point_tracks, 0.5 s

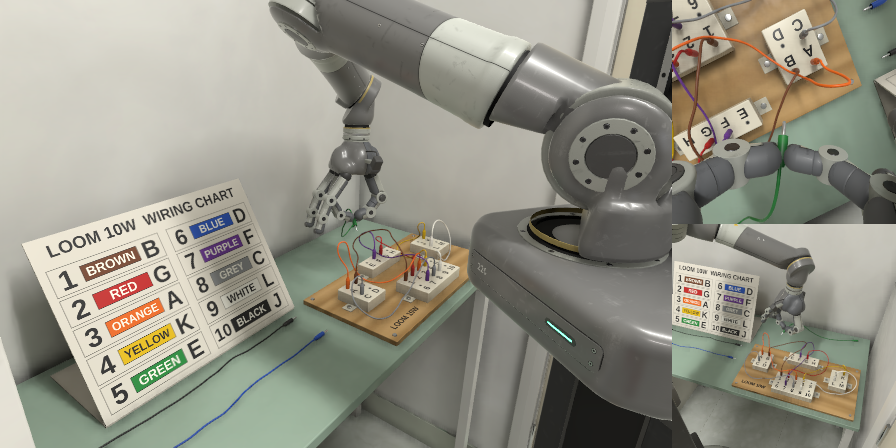R 40 -11 1070, -3 97 24, -92 7 -38, 1, tips 0 -14 158, 30 95 176, 0 10 161, -30 94 176. Base. Camera 562, 1 -92 -38
0: (354.5, 165.0, 1.041)
1: (356.8, 217.8, 1.074)
2: (348.3, 218.5, 1.065)
3: (0.000, -0.014, 0.158)
4: (0.030, 0.095, 0.176)
5: (0.000, 0.010, 0.161)
6: (-0.030, 0.094, 0.176)
base: (0.000, 0.000, 0.000)

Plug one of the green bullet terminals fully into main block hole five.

0: (386.1, 151.0, 1.018)
1: (381.9, 201.8, 1.074)
2: (375.4, 203.3, 1.061)
3: (0.000, -0.004, 0.152)
5: (0.000, -0.008, 0.149)
6: (-0.030, 0.095, 0.176)
